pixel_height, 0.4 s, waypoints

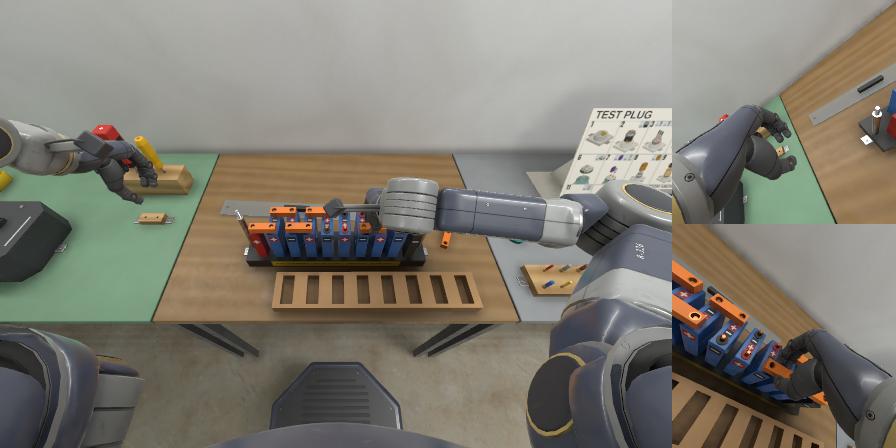R 83 465 327, 0 100 0, 0 0 100, 13, tips 14 33 124, 24 61 125, 6 61 125, -10 43 56, -22 42 51. L -382 365 343, 0 100 0, 0 0 -100, 29, tips 14 -25 124, 24 -69 125, 6 -69 125, -10 -40 66, -21 -39 60. Base. Head 0 54. Camera 627, 0 81 58, 100 0 0

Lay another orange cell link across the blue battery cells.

R372224163500500500505t500497500i500503500m500503500r500499500l500500500 L141188263500501500501t500501500i500500500m500500500r500500500l500500500 B500500500 E502500
